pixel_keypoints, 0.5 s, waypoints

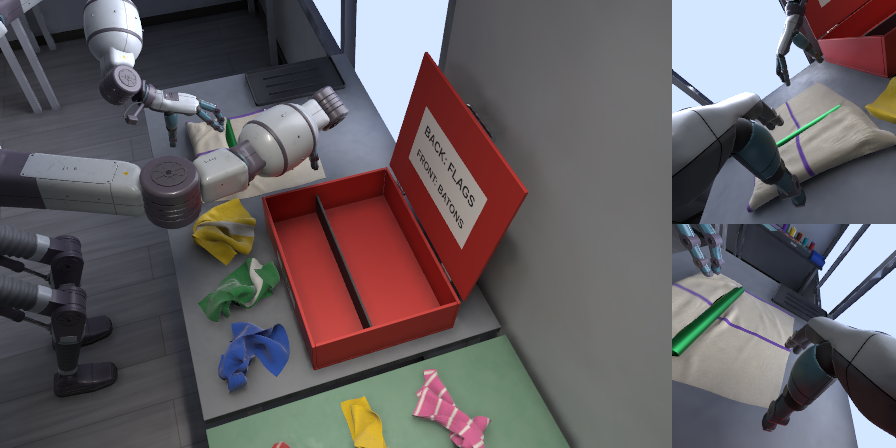R -74 -219 1657, -3 65 76, -21 -75 63, 119, tips 21 -14 152, 30 130 153, 6 130 155. L -399 -259 1679, 19 55 81, -94 35 -3, 119, tips 21 14 152, 30 -127 154, 6 -131 155. Base. Camera 1254, 0 -63 -78

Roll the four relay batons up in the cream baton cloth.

R474338505480408510470367501t500516502i500489501m500489500 L341328501340384503379359500t500488501i500509500m500511500 B500500500
